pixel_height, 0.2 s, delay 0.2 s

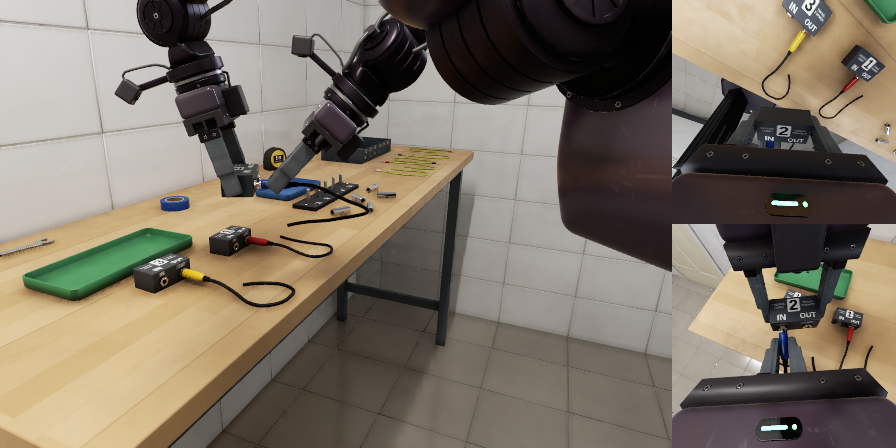R -73 139 598, -67 74 -2, -3 0 100, 12. L -130 141 614, 30 95 1, -4 0 100, 70. Camera 301, 0 31 95, 100 -1 0

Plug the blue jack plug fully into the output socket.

R295180162500500499488 L235178160500500501480
